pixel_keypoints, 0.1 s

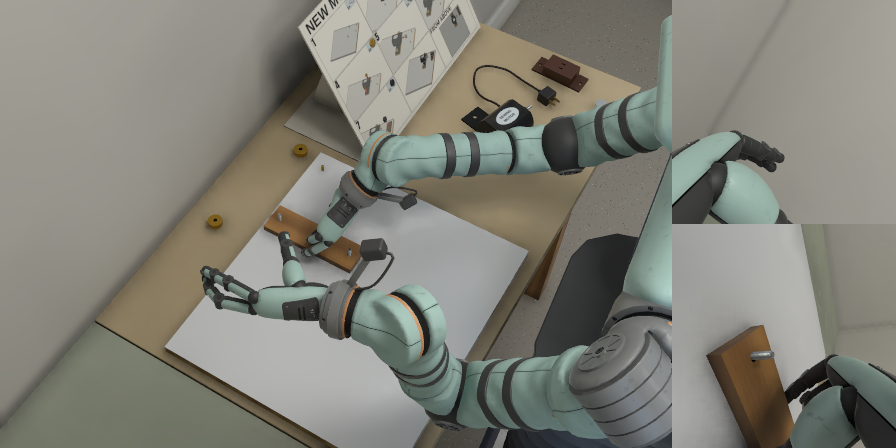R -33 25 1588, -43 28 86, -52 70 -49, 34, tips 12 6 105, 12 68 105, 5 38 52. L -102 38 1100, -52 -59 62, 85 -42 32, 81, tips 13 10 103, 18 -89 104, 3 -89 105. Base. Camera 1336, 0 -58 -82

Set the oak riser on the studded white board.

R510490500490501502468542499t500494500i500510500m500499505 L463650500449520500372577500 B500500500
